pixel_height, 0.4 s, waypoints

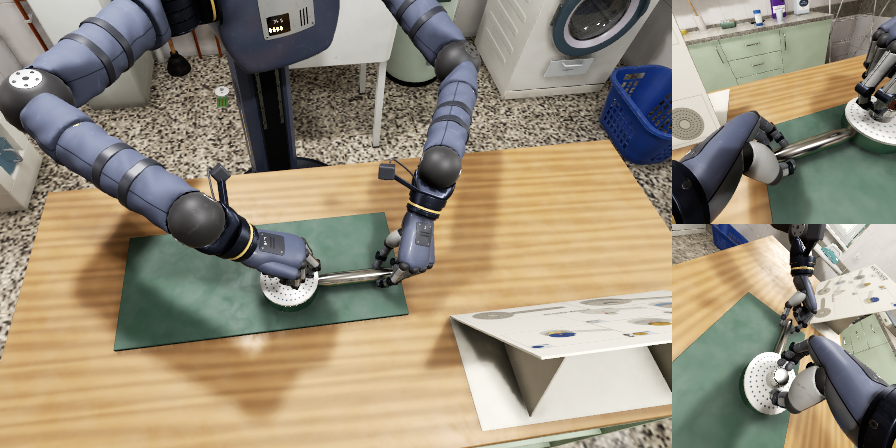R -73 670 339, 0 100 0, 100 0 9, 37, tips 15 21 124, 24 73 126, 6 73 125, -10 41 66, -21 40 60. L 95 720 363, -49 87 -7, -15 0 99, 11, tips 15 -30 124, 15 -66 125, 6 -45 63, -10 -43 56, -22 -41 51. Camera 747, 2 84 55, 100 -2 0

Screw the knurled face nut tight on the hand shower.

R287271077499402500501t500500499i500501500m500500500r500499500l499500500 L379271028500500500489t502485495i502515495m500501501r500500500l501501501
